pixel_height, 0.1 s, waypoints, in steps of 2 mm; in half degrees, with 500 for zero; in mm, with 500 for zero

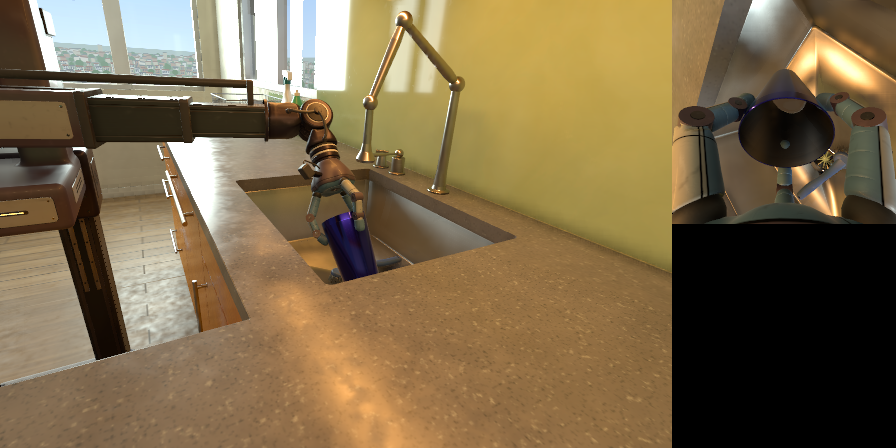R 38 290 632, 32 77 -56, -42 64 64, 76, tips 0 -44 146, 40 25 146, -40 25 146. Camera 1197, 2 40 92, 100 -5 0

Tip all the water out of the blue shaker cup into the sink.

R347219465487500492486t500522495i466483489m534485489
